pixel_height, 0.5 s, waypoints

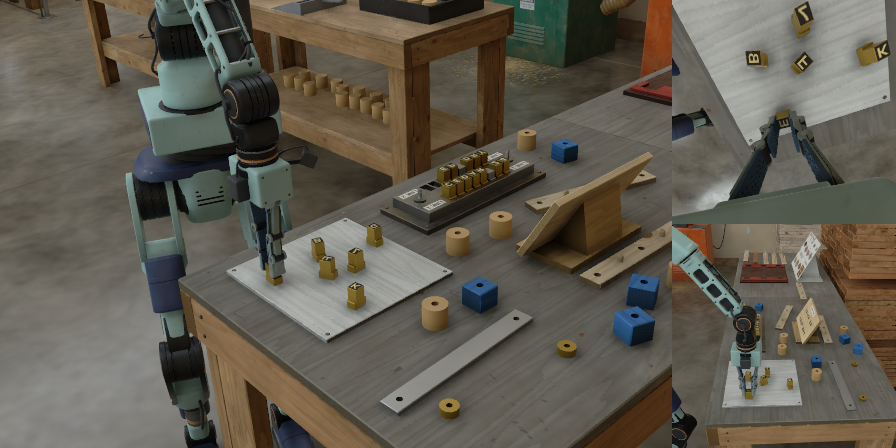R -153 662 1129, 0 100 0, 57 0 -82, 19. Base. Camera 704, -3 47 88, 100 7 0

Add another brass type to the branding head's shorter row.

R272229094500500500492 B500500500
